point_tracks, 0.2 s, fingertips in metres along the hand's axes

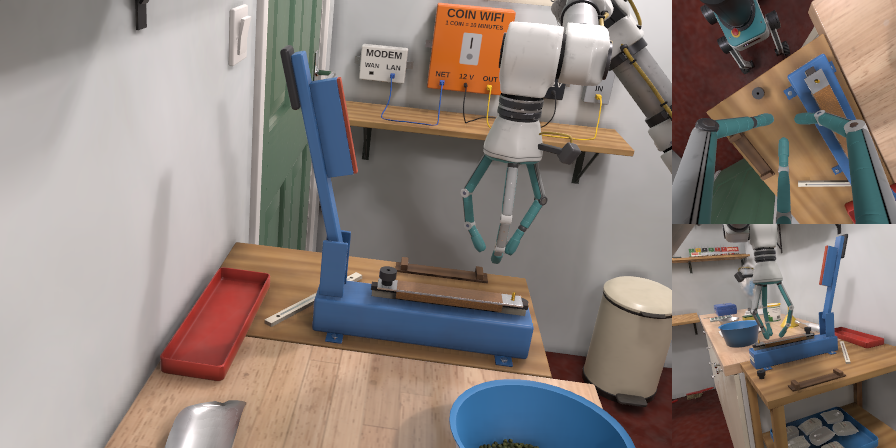R 240 38 1064, -7 92 39, -93 8 -35, 34, tips 0 -23 199, 20 12 199, -20 11 200. Camera 545, 8 -92 -39
0: (507.9, 172.5, 1.017)
1: (510.1, 246.7, 1.073)
2: (479.5, 250.0, 1.054)
3 thumb: (0.000, -0.023, 0.199)
4 index: (0.020, 0.012, 0.199)
5 middle: (-0.020, 0.011, 0.200)

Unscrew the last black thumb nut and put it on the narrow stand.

0: (467.3, 171.4, 0.995)
1: (473.5, 252.0, 1.036)
2: (436.9, 245.9, 1.046)
4 index: (0.019, 0.012, 0.199)
5 middle: (-0.020, 0.011, 0.199)
